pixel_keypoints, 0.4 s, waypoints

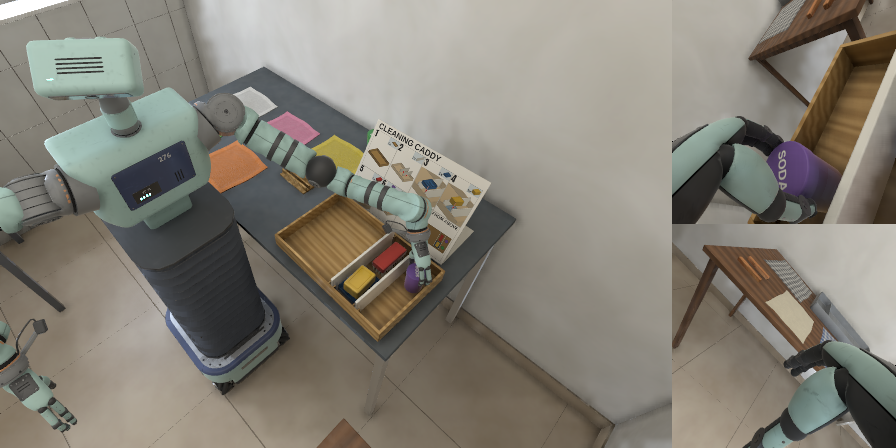R -564 368 801, 0 62 78, 69 57 -45, 81, tips 13 -10 103, 18 89 104, 3 90 105. L 234 143 1138, 0 62 78, -35 -73 58, 52, tips 12 -7 105, 18 -73 106, 3 -72 105. Base. Camera 1858, 0 -62 -78

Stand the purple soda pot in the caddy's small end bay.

R190740500 L586538501572556503585589499t500504500i500497500m500498500 B500500500
